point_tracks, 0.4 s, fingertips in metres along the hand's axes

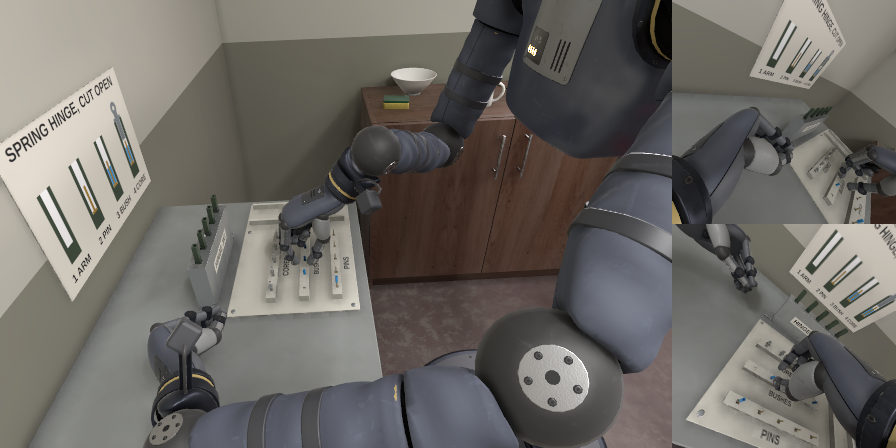R -55 58 702, -6 82 58, -100 -2 -7, 4, tips 15 34 124, 16 61 125, 6 44 74, -10 40 66, -21 39 59. L -170 127 577, 32 -24 91, 94 17 -29, 0, tips 14 -39 123, 21 -48 125, 4 -49 125, -12 -51 122, -28 -53 110. Base. Camera 499, -3 -81 -58
0: (303.2, 197.0, 0.633)
1: (309.3, 257.4, 0.703)
2: (295.3, 257.2, 0.702)
3 thumb: (0.015, 0.034, 0.124)
4 index: (0.016, 0.061, 0.125)
5 middle: (0.006, 0.044, 0.074)
6 ring: (-0.010, 0.040, 0.066)
7 little: (-0.021, 0.039, 0.059)
10: (149.8, 361.8, 0.467)
11: (219.1, 316.1, 0.574)
12: (206.8, 312.8, 0.580)
13 thumb: (0.014, -0.039, 0.123)
14 index: (0.021, -0.048, 0.125)
15 middle: (0.004, -0.049, 0.125)
16 ring: (-0.012, -0.051, 0.122)
17 little: (-0.028, -0.053, 0.110)
base: (0.000, 0.000, 0.000)

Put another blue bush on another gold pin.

0: (303.9, 206.4, 0.643)
1: (309.9, 265.1, 0.713)
2: (296.0, 264.9, 0.711)
10: (149.9, 361.7, 0.467)
11: (219.1, 316.0, 0.574)
12: (206.8, 312.7, 0.580)
13 thumb: (0.014, -0.042, 0.123)
14 index: (0.022, -0.051, 0.125)
15 middle: (0.004, -0.049, 0.124)
17 little: (-0.027, -0.054, 0.110)
